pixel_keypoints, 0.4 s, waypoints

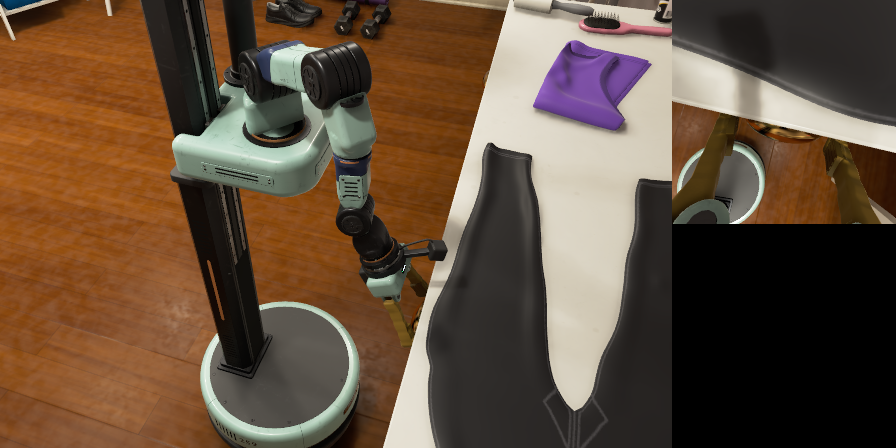R 131 148 953, 46 73 50, -32 67 -67, 92. Camera 932, -1 -71 -70

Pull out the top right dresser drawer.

R462526535500576526485628550
